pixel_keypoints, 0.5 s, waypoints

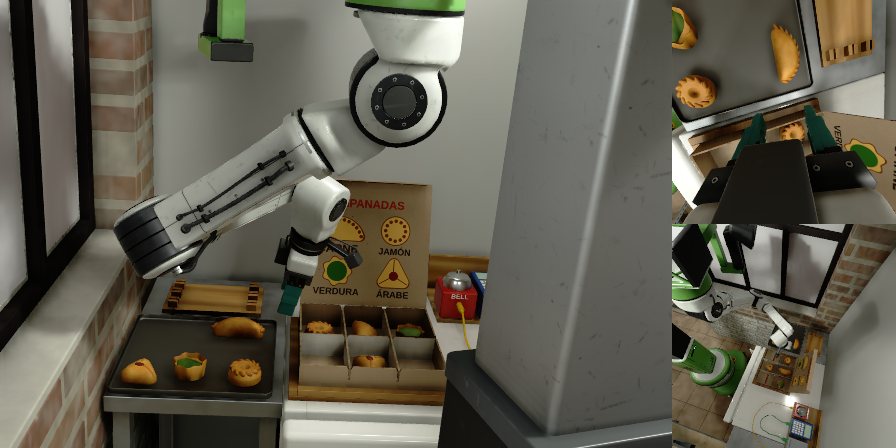R -88 133 1388, -29 78 55, 4 -56 83, 56. Base. Camera 696, 7 -94 -33

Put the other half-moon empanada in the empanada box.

R435528559404616534410591539 B500500500
